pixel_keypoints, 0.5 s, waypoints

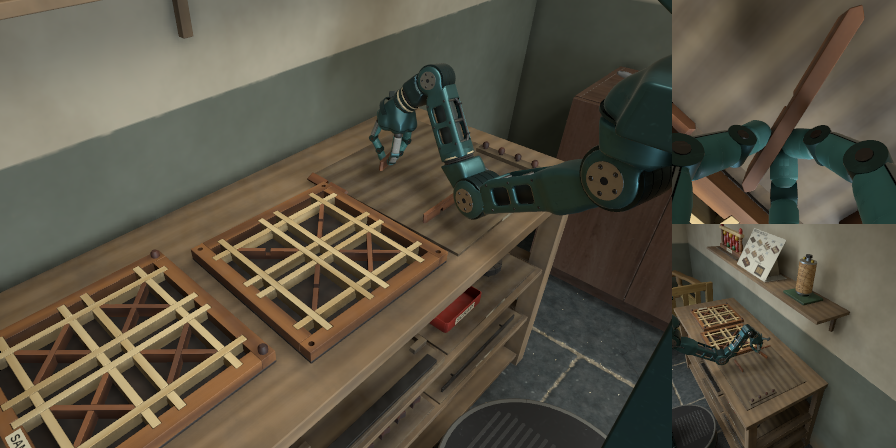R 134 -164 1299, -8 74 66, 88 37 -30, 6, tips 0 -19 153, 7 4 151, -6 4 151. Base. Camera 745, 0 -80 -60

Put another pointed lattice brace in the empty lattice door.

R526365437516429439524433442t500509496i496498498m504498498 B500500500
